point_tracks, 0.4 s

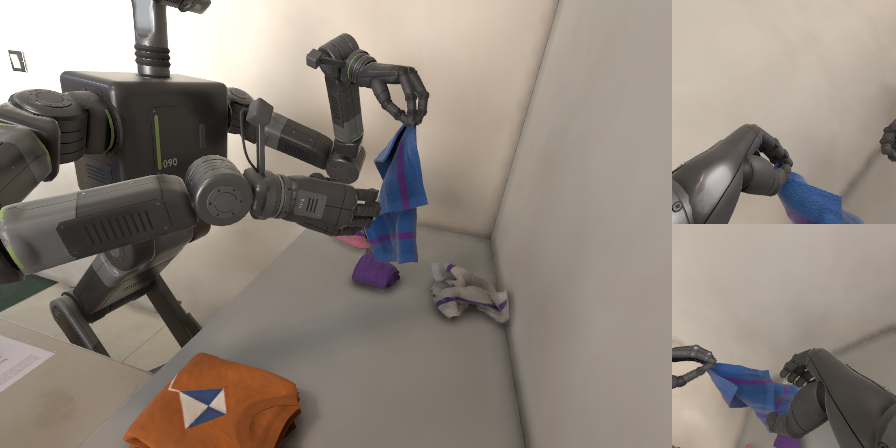R 24 -55 589, 35 -18 92, 90 34 -28, 53, tips 15 13 125, 21 81 125, 4 82 125, -13 81 122, -27 84 110. L 132 -191 673, 35 94 -1, -66 26 71, 0, tips 15 -48 121, 21 -56 125, 4 -59 125, -13 -53 122, -28 -55 109. Base. Camera 1304, 9 -91 -40
0: (320.5, 197.7, 0.479)
1: (329.4, 181.8, 0.599)
2: (370.3, 196.0, 0.579)
3: (0.015, 0.013, 0.125)
4: (0.021, 0.081, 0.125)
5: (0.004, 0.082, 0.125)
6: (-0.013, 0.081, 0.122)
7: (-0.027, 0.084, 0.110)
10: (383.6, 59.3, 0.674)
11: (402.2, 122.2, 0.680)
12: (410.9, 117.3, 0.666)
13: (0.015, -0.048, 0.121)
14: (0.021, -0.056, 0.125)
15: (0.004, -0.059, 0.125)
16: (-0.013, -0.053, 0.122)
17: (-0.028, -0.055, 0.109)
base: (0.000, 0.000, 0.000)

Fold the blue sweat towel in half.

0: (360.4, 189.9, 0.501)
1: (349.6, 166.5, 0.614)
2: (384.9, 181.5, 0.612)
3: (0.015, 0.018, 0.124)
4: (0.021, 0.077, 0.125)
5: (0.004, 0.078, 0.125)
6: (-0.013, 0.076, 0.122)
7: (-0.027, 0.079, 0.109)
10: (383.6, 59.3, 0.674)
11: (402.2, 122.3, 0.680)
12: (411.0, 117.2, 0.666)
13: (0.017, -0.060, 0.115)
14: (0.020, -0.046, 0.121)
15: (0.004, -0.053, 0.123)
